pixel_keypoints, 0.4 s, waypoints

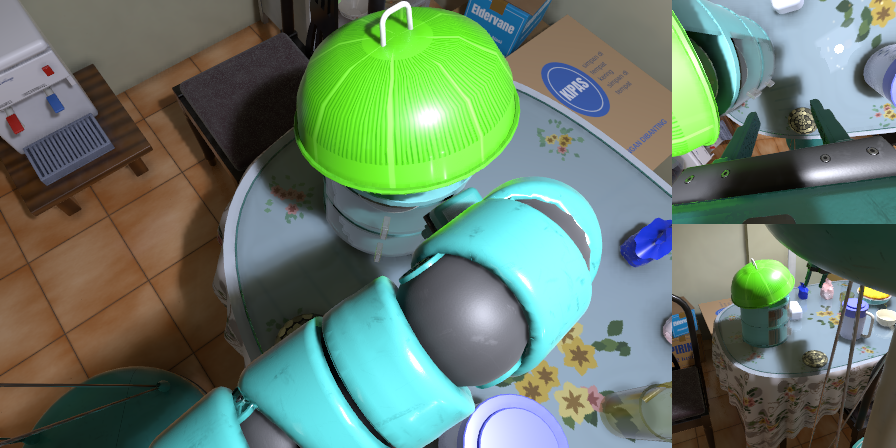R 133 41 556, -5 16 99, 50 86 -11, 66. Camera 833, 1 -40 -92

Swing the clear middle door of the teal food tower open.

R625577561585529540602585562
